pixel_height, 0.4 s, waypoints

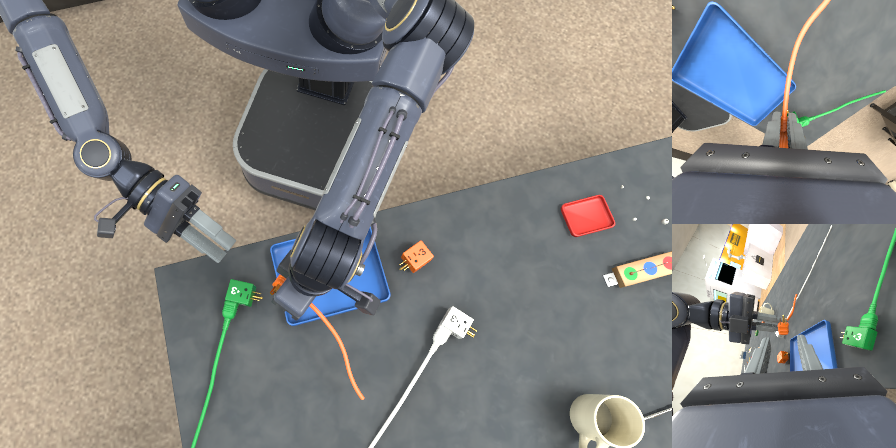R -186 747 188, 77 31 -56, -49 84 -21, 38. L -67 791 126, -23 97 -5, -55 -17 -82, 10. Camera 936, -1 96 29, 100 1 0

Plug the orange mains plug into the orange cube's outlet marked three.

R221247190 L287280155513467504491
